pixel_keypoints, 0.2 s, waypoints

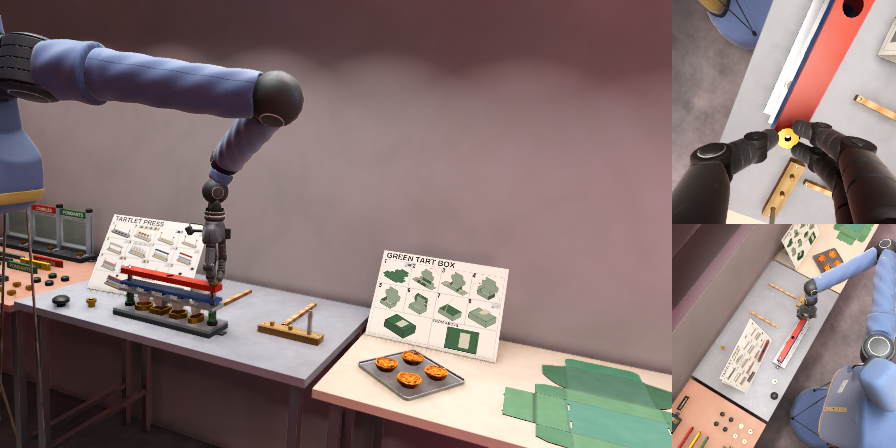R -376 161 1488, -7 98 17, 0 -17 99, 15, tips 0 -18 176, 15 19 178, -15 20 178. Base. Camera 1419, 7 -98 -17

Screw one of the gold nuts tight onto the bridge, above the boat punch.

R378520501375578506379576495t500512495i500490497m500490497 B500500500
